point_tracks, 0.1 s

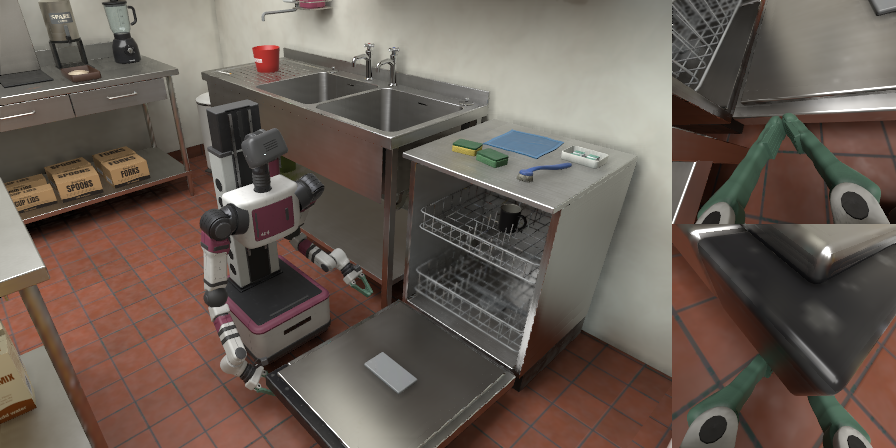R -221 633 1759, 80 57 17, -18 51 -84, 0. L 144 303 2038, 66 74 -11, -60 44 -67, 0. Camera 1507, -2 -86 -51
0: (250.2, 373.8, 1.738)
1: (277.3, 388.0, 1.767)
2: (275.8, 392.3, 1.751)
10: (349.6, 271.5, 2.051)
11: (366.5, 293.3, 2.032)
12: (369.0, 290.9, 2.045)

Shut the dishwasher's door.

0: (248.8, 368.8, 1.715)
1: (276.8, 381.7, 1.749)
2: (275.6, 386.0, 1.732)
10: (349.6, 271.5, 2.052)
11: (366.5, 293.3, 2.032)
12: (369.1, 290.9, 2.045)
